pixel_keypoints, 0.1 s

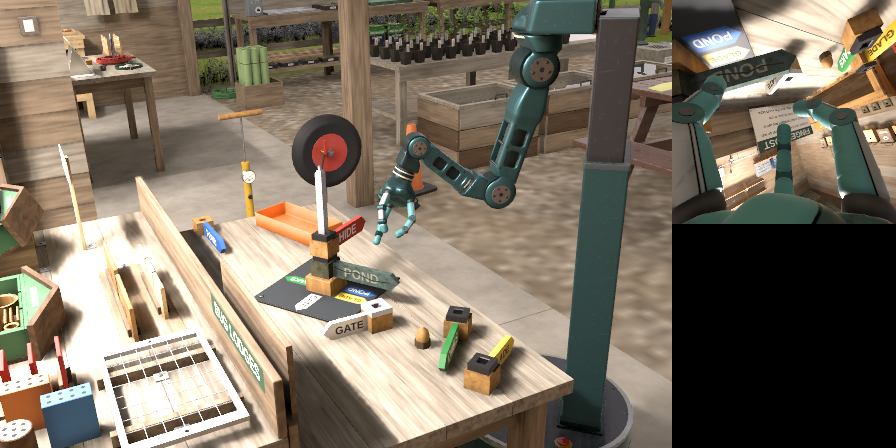R 142 19 1817, -20 89 -41, 37 -31 -87, 65, tips 0 -80 153, 19 11 152, -19 11 153. Base. Camera 892, -5 -93 -38

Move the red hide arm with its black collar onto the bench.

R544433505527497510546493519t500499500i500500500m501500500 B500500500
